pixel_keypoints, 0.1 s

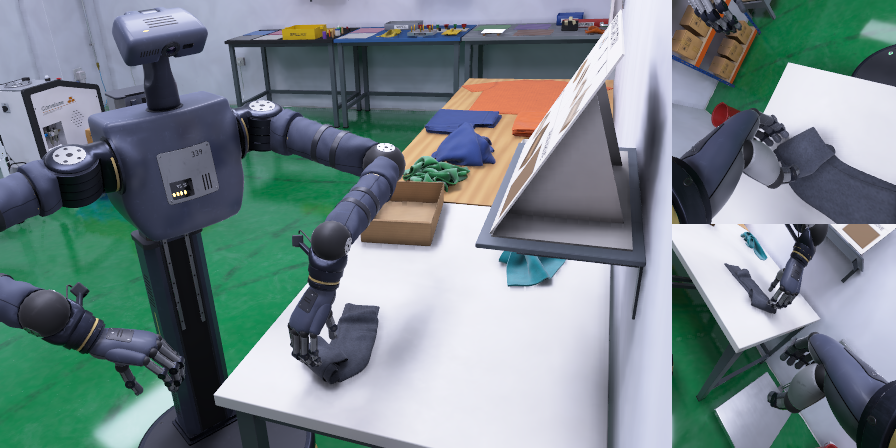R -311 274 1048, 25 87 43, 96 -28 1, 52, tips 15 13 125, 21 80 125, 4 80 125, -13 81 122, -27 83 109. L -31 235 1180, 32 76 56, 73 -58 37, 46, tips 15 -16 124, 21 -77 125, 4 -78 125, -13 -78 122, -27 -80 110. Base. Camera 1575, -8 -90 -42

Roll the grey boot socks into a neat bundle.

R294651500302742500339726500t500500500i500500500m500500500r500500500l500500500 L460617500494665499471695501t500500500m500501500r500500500l499500500 B500500500
